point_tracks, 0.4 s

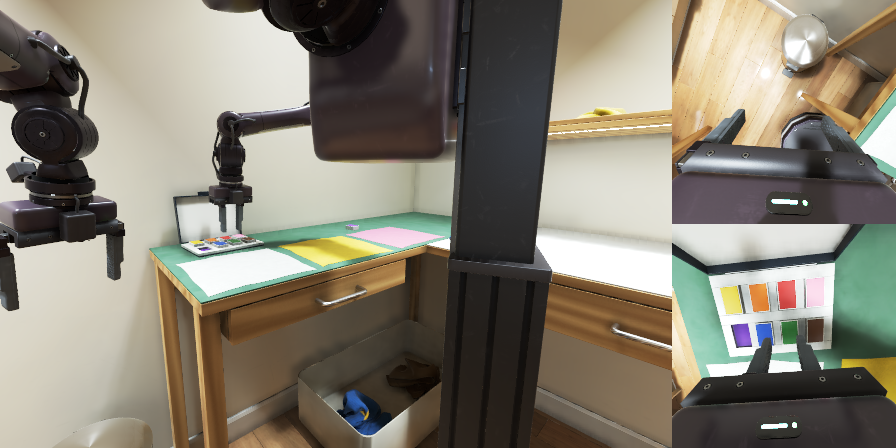R -308 8 906, -8 96 26, 73 -12 67, 35. L -382 85 440, -16 96 25, 44 -16 88, 110. Base. Camera 1031, 0 -99 -17
0: (230.0, 185.2, 0.875)
1: (221.0, 227.0, 0.888)
2: (239.0, 224.6, 0.925)
10: (62.1, 200.7, 0.410)
11: (115.9, 269.4, 0.497)
12: (3.9, 299.7, 0.382)
base: (0.000, 0.000, 0.000)

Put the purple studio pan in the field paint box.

0: (263.6, 183.8, 0.934)
1: (254.3, 222.8, 0.947)
2: (269.9, 220.9, 0.985)
10: (63.9, 200.1, 0.411)
11: (117.0, 268.9, 0.498)
12: (5.6, 298.7, 0.383)
